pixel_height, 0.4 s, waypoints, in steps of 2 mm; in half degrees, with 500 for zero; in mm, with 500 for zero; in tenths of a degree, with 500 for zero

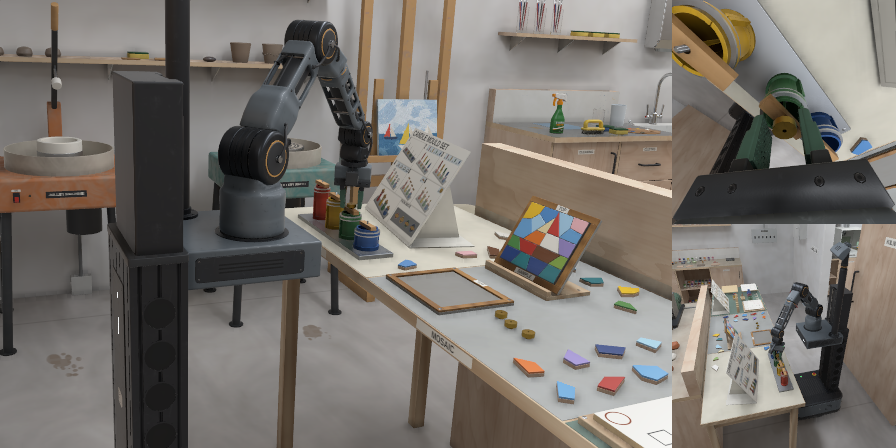R 67 468 1924, 0 100 0, 100 0 -10, 34. Base. Camera 1426, 1 27 96, 100 -5 0

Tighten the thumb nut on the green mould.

R350202479499399500500 B500500500
